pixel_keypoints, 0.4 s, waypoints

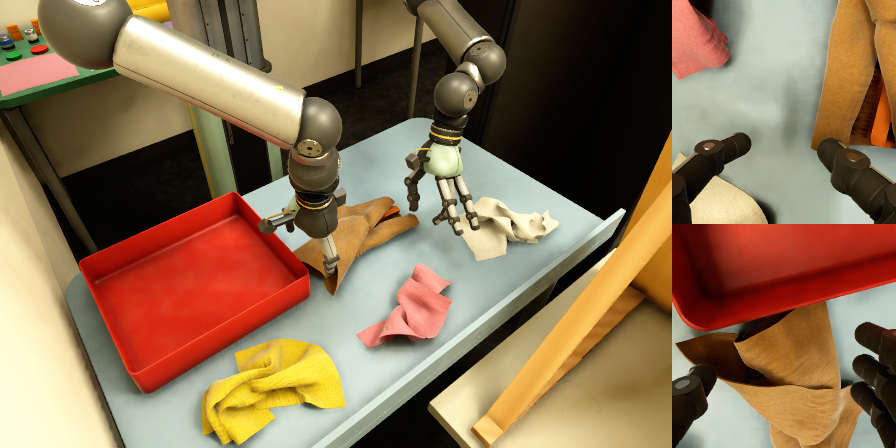R -40 36 861, -3 53 85, -50 -75 44, 94, tips 0 -57 145, 23 55 147, 0 55 147, -23 55 147. L 183 -27 936, -14 88 44, -60 -43 67, 45, tips 0 32 145, 23 -101 131, 0 -30 147, -23 -103 129. Base. Camera 714, -2 -71 -70

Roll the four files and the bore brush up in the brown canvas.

R477484510490568517462492511t500500500i500500500m500500500r500500500 L606383541578455531598473537t500500500i500498498m500501500r500501500 B500500500
